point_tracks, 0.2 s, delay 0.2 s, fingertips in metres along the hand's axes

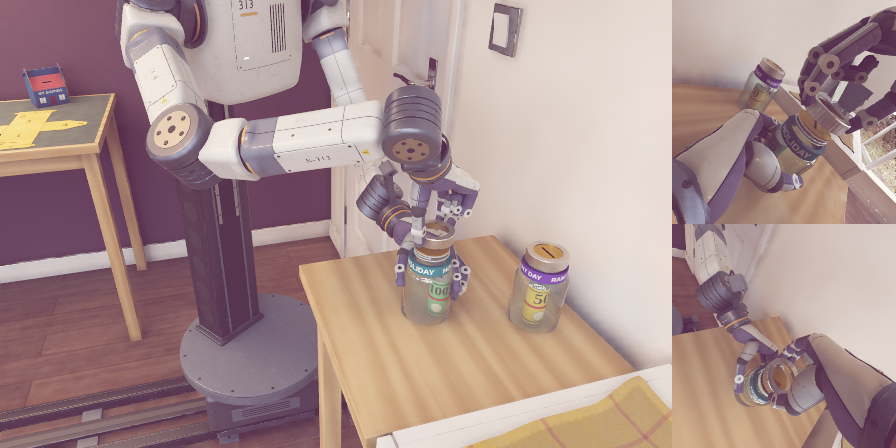R 147 8 774, 0 86 50, 66 -38 65, 53, tips 15 14 124, 24 81 125, 6 83 125, -10 43 56, -22 42 50. L 148 94 823, -19 74 -65, -98 -10 18, 74, tips 15 -4 125, 21 -94 127, 4 -92 125, -12 -91 121, -27 -91 109. Camera 557, 0 -87 -50
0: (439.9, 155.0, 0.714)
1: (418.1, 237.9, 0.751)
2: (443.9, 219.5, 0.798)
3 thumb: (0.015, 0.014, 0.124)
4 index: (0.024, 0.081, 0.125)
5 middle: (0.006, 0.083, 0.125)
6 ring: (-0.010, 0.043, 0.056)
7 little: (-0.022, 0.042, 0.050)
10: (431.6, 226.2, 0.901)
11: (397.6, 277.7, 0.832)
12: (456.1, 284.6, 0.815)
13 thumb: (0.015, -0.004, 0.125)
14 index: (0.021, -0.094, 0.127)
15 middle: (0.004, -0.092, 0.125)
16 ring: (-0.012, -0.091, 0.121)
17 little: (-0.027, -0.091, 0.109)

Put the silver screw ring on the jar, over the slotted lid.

0: (438.1, 166.5, 0.722)
1: (419.4, 245.8, 0.764)
2: (439.7, 231.0, 0.802)
3 thumb: (0.019, 0.059, 0.109)
4 index: (0.022, 0.057, 0.120)
5 middle: (0.005, 0.058, 0.118)
6 ring: (-0.010, 0.044, 0.055)
10: (431.7, 226.5, 0.901)
11: (402.2, 278.6, 0.830)
12: (451.4, 284.4, 0.816)
13 thumb: (0.017, -0.050, 0.116)
14 index: (0.020, -0.075, 0.129)
15 middle: (0.004, -0.074, 0.123)
16 ring: (-0.012, -0.085, 0.121)
17 little: (-0.028, -0.093, 0.109)
